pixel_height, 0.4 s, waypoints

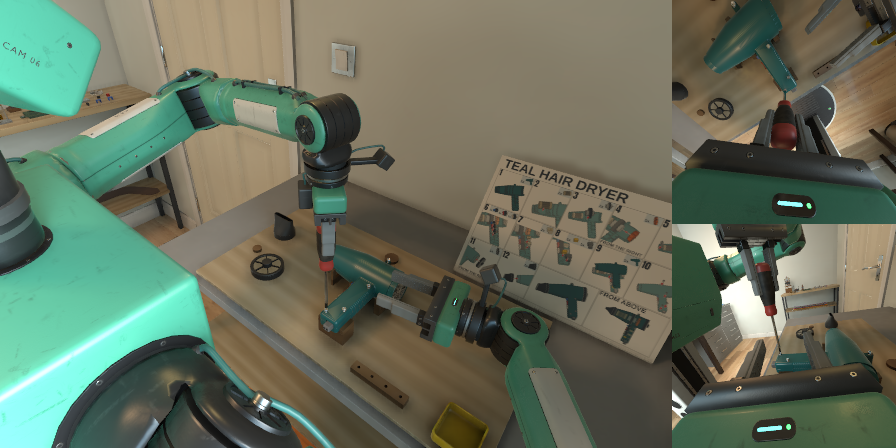R 104 475 473, -87 0 49, 49 1 87, 56. L -9 401 509, 0 100 0, 11 0 -99, 29. Base. Camera 651, 1 58 81, 100 -2 0

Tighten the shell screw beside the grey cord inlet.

R390288176500500500500 L324240251500396500471 B500500500
